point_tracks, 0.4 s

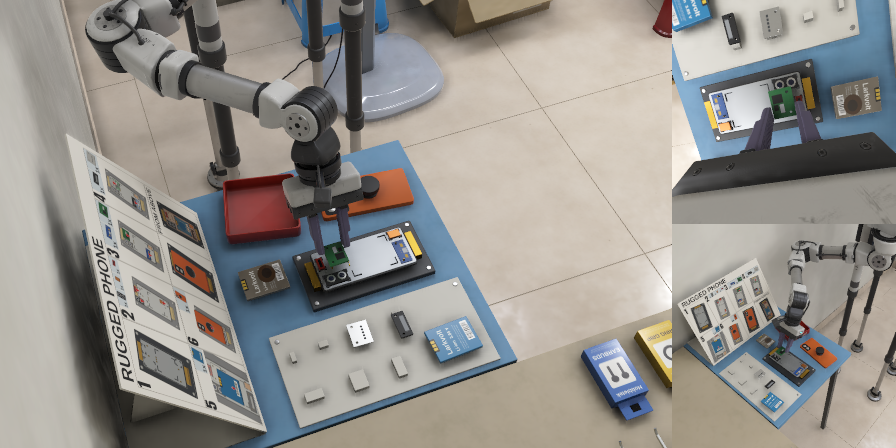R -6 28 1290, 14 83 54, -94 28 -18, 31. Camera 1126, -2 -59 -81
0: (319.4, 175.5, 1.225)
1: (346.4, 236.3, 1.295)
2: (315.6, 245.6, 1.285)

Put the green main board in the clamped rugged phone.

0: (319.2, 177.5, 1.240)
1: (344.8, 237.6, 1.309)
2: (316.5, 246.2, 1.301)
